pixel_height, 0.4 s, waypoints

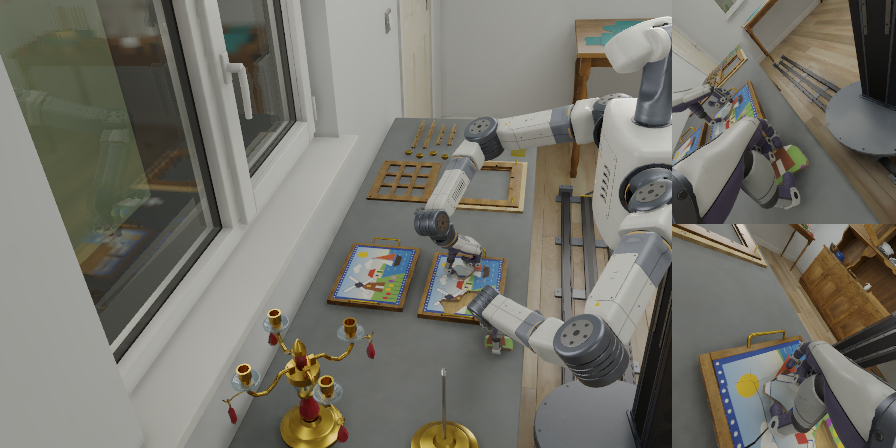R 255 1105 1477, 0 100 0, 93 0 37, 38, tips 15 11 114, 15 83 115, 7 44 75, -10 40 66, -21 39 60. L 297 1122 1192, 0 100 0, -36 0 -93, 24, tips 17 -19 107, 17 -73 108, 6 -43 71, -10 -40 63, -21 -40 56. Base. Camera 1126, -5 53 85, 100 9 0

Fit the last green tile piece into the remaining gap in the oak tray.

R462269018500498500491t501506493i501493492m500500500r500500500l500500500 L499341004500500500485t500489497i502511496m500500496r500500496l500499497 B500500500
